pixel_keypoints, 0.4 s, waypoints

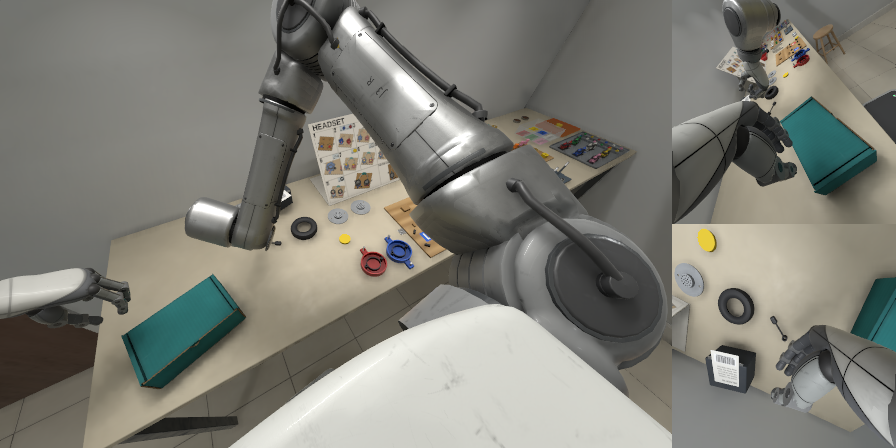R -259 -27 630, -32 -52 79, 8 81 57, 27, tips 15 29 134, 25 72 136, 7 72 135, -11 43 72. L -455 177 446, 0 64 77, -74 51 -43, 24, tips 15 -30 135, 25 -71 136, 7 -71 136, -11 -43 71. Base. Camera 629, 0 -65 -76

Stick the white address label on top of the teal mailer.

R407521502t500500500i500500499m500500500r500500500 L215591503258643499287618505t500500500i500500500r500500499 B551471455
